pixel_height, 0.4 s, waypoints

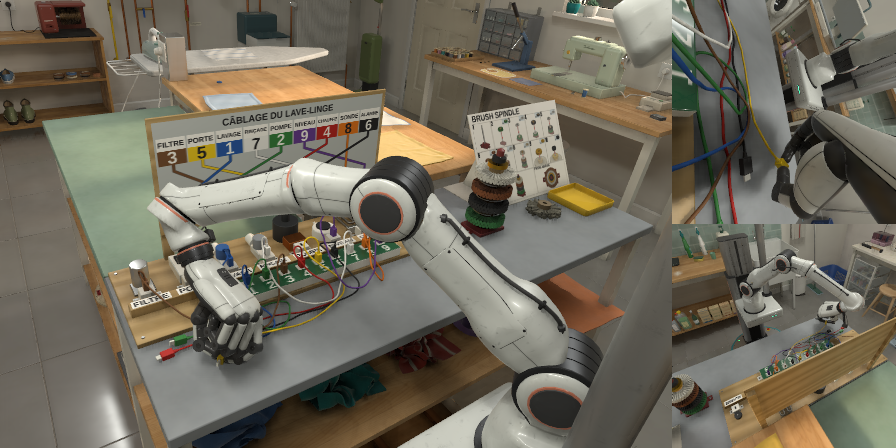R -169 703 659, -17 90 -39, 95 5 -31, 0, tips 24 51 154, 26 80 156, 9 63 90, -14 60 80, -31 59 73. Base. Camera 727, 3 51 86, 100 -6 0

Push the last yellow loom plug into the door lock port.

R235370027501442496501t501505498i501495497m500501500r500500500l501500500 B500500500
